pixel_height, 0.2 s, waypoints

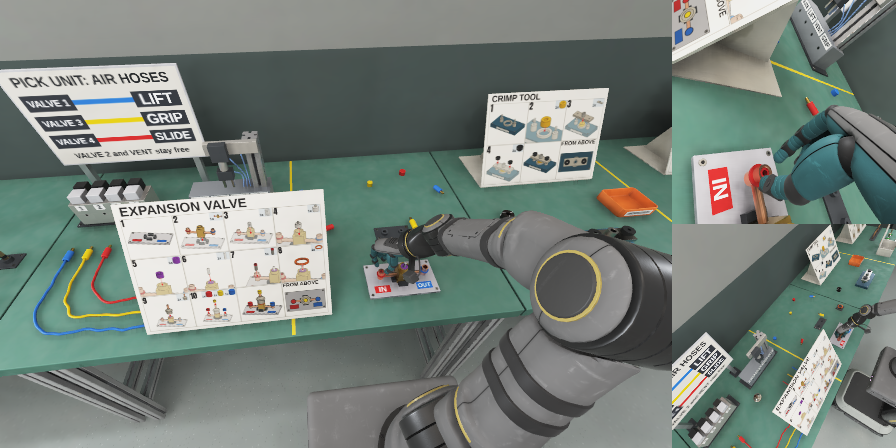R 113 591 419, 0 100 0, -74 0 68, 9, tips 13 24 105, 13 54 106, 5 37 62. Base. Camera 656, 0 72 69, 100 0 0

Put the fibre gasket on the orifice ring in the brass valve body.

R382262081500500500501t500500500i500500500m500500500 B500500500
